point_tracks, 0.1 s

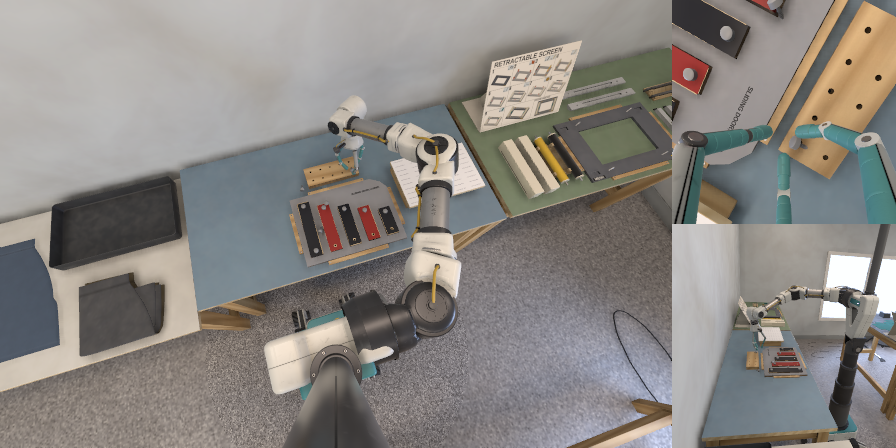R 67 -233 1224, 4 49 87, -26 -83 49, 31, tips 0 -22 199, 19 11 200, -19 11 199. Base. Camera 1140, 0 -36 -93
0: (351.1, 146.8, 1.120)
1: (352.7, 172.0, 1.211)
2: (349.2, 163.0, 1.236)
3: (0.000, -0.022, 0.199)
4: (0.019, 0.011, 0.200)
5: (-0.019, 0.011, 0.199)
base: (0.000, 0.000, 0.000)

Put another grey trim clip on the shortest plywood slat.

0: (351.4, 141.7, 1.140)
1: (353.6, 168.4, 1.224)
2: (350.3, 160.3, 1.253)
4: (0.019, 0.010, 0.199)
